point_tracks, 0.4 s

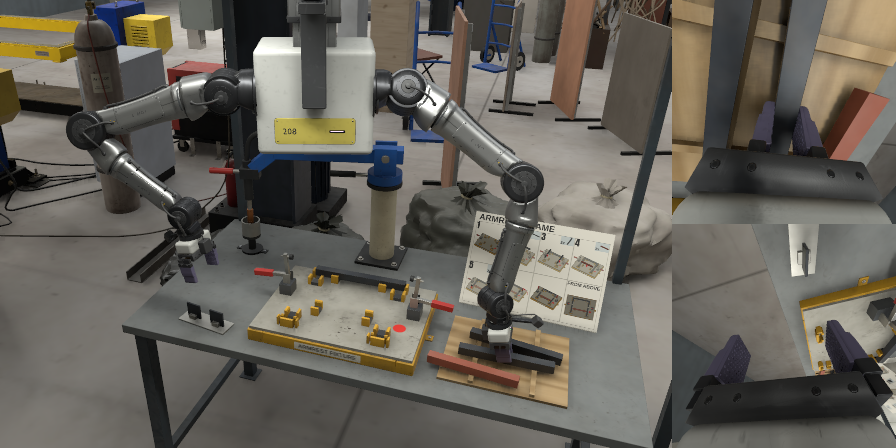R -378 128 1741, 19 91 38, 41 -42 81, 94. L 468 363 1719, 24 90 37, -33 43 -84, 25. Base. Camera 1157, 0 -89 -46
0: (189.1, 229.9, 1.695)
1: (188.8, 278.3, 1.694)
2: (212.3, 258.9, 1.787)
10: (497.1, 317.1, 1.674)
11: (502.6, 358.3, 1.700)
12: (504.2, 348.5, 1.738)
base: (0.000, 0.000, 0.000)

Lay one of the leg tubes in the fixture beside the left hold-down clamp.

10: (498.6, 309.0, 1.662)
11: (504.6, 348.0, 1.697)
12: (505.4, 343.6, 1.714)
